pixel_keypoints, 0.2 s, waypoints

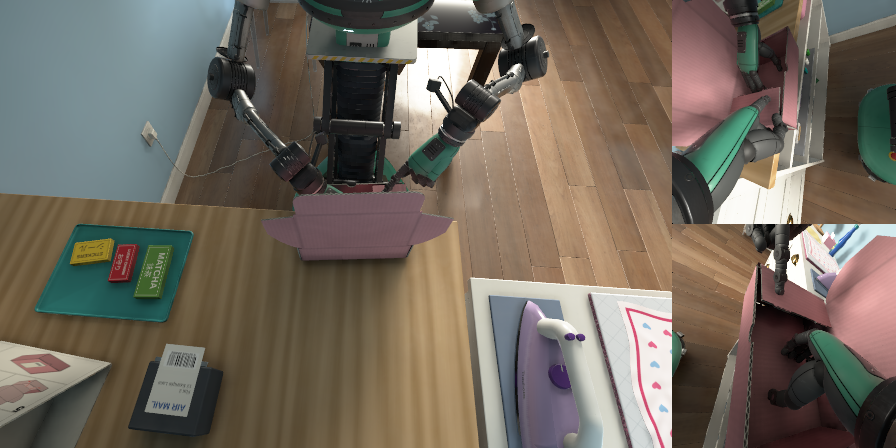R 14 -4 834, 1 48 88, 91 36 -21, 60, tips 15 10 124, 21 85 125, 4 86 125, -13 86 121, -28 88 109. L 202 -111 822, 16 38 91, 84 -54 8, 0, tips 32 -83 88, 23 -145 95, 5 -40 64, -10 -38 59, -21 -38 54. Base. Camera 1551, -2 -47 -88

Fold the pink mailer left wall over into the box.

R505448475488480479522500477t500498500i500501500m500500500r500500500l500500500 L586387500586427500579434500i493510510m500500500r500500500l501500500 B500500500
